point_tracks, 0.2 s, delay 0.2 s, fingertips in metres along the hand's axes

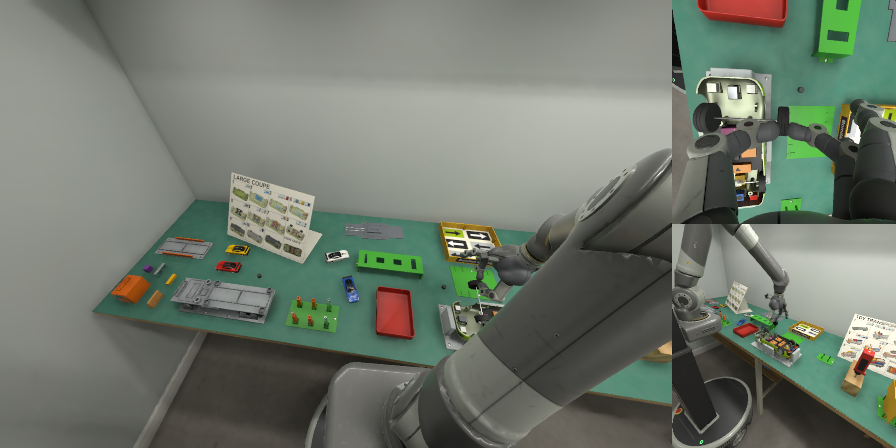R 462 186 721, -18 57 80, 15 -79 60, 8, tips 0 -18 158, 30 95 176, 0 14 160, -30 95 176. Base. Camera 812, 0 -70 -71
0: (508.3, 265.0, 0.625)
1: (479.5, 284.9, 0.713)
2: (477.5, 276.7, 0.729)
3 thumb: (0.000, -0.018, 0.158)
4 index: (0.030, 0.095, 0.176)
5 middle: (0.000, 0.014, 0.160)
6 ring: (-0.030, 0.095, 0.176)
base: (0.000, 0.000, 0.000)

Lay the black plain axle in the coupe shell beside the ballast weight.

0: (507.9, 277.0, 0.613)
1: (478.3, 294.8, 0.702)
2: (476.8, 288.7, 0.714)
3 thumb: (0.000, -0.010, 0.154)
5 middle: (0.000, 0.002, 0.154)
6 ring: (-0.030, 0.096, 0.176)
